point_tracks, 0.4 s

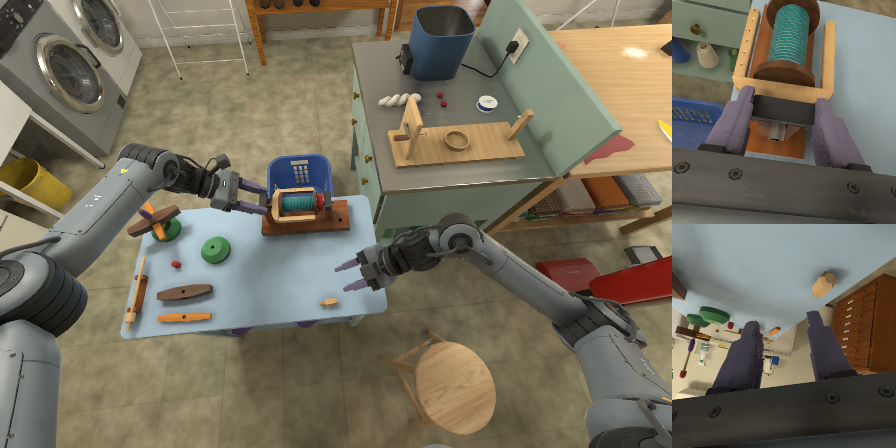R 24 135 660, -74 38 55, 41 91 -8, 42. L -203 -64 712, 78 22 59, 8 89 -44, 53. Base. Camera 1565, 0 -43 -90
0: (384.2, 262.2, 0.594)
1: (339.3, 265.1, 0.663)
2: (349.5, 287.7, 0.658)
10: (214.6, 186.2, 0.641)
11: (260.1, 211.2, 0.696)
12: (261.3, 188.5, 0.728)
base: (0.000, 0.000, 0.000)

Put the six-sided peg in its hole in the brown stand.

0: (380.0, 284.2, 0.604)
1: (339.2, 284.3, 0.683)
2: (343.3, 308.7, 0.657)
10: (214.6, 186.2, 0.641)
11: (260.1, 209.6, 0.698)
12: (261.1, 189.9, 0.726)
